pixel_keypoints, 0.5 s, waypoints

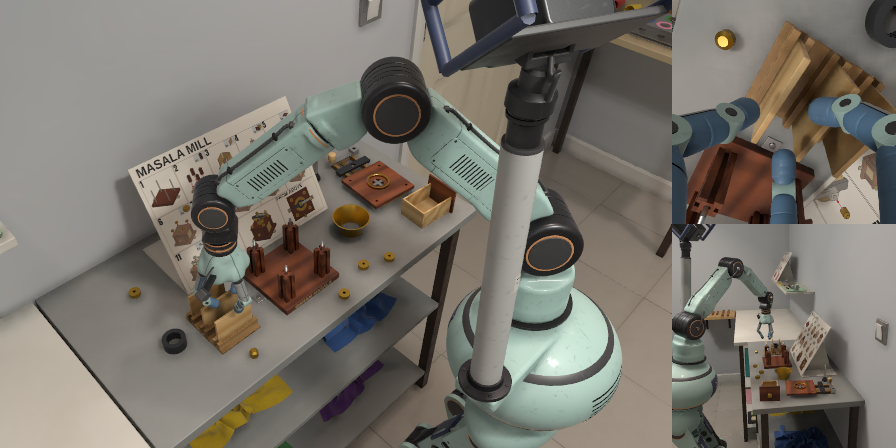R -210 147 1208, -2 72 69, -71 -50 50, 38, tips 0 -27 147, 24 13 147, -24 14 147. Base. Camera 1049, 2 -73 -68

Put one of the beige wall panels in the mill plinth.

R389565517403636518388616514t500503500i497498500m504498499
